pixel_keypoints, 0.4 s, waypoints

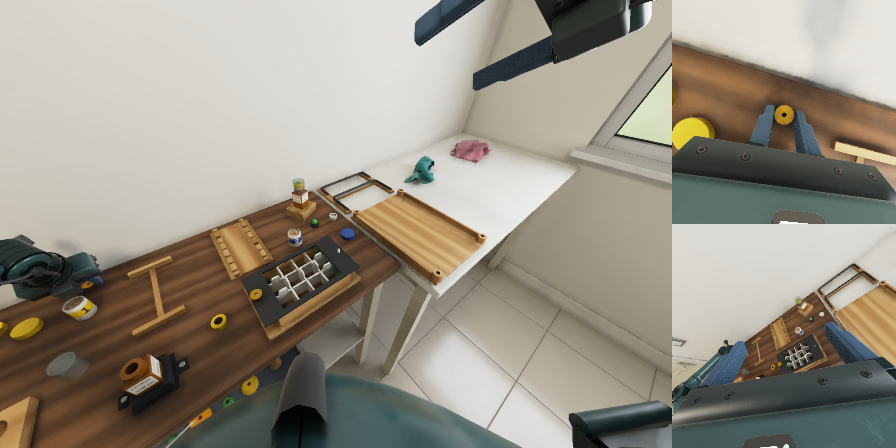R 136 -184 245, -57 -3 82, 82 3 57, 110. L -622 150 560, -34 42 84, 75 -41 51, 28. Base. Camera 501, 0 -75 -66

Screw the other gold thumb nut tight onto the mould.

R809113500 L216568492256582482245589506
